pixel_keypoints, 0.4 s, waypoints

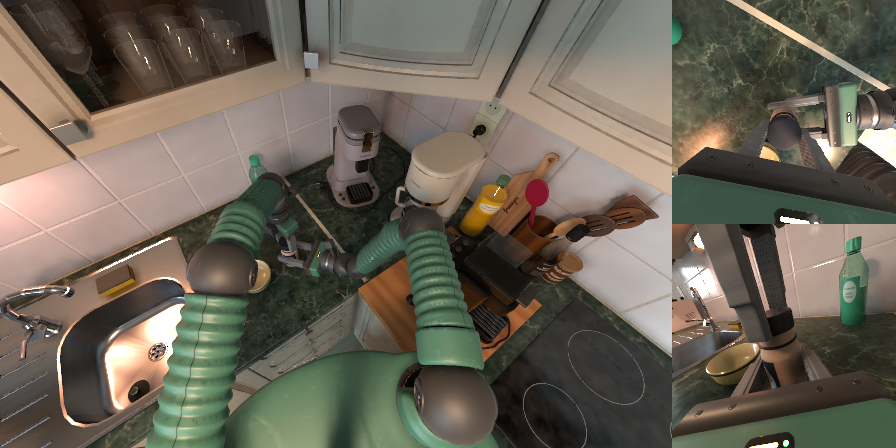R -172 93 938, -93 -16 33, 33 -77 55, 52. L -160 60 881, 1 58 81, 75 54 -39, 50. Base. Camera 878, 0 -58 -81

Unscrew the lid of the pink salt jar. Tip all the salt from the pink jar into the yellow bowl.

R481549500446550503453528497 L443490486455530490443515486 B500500500
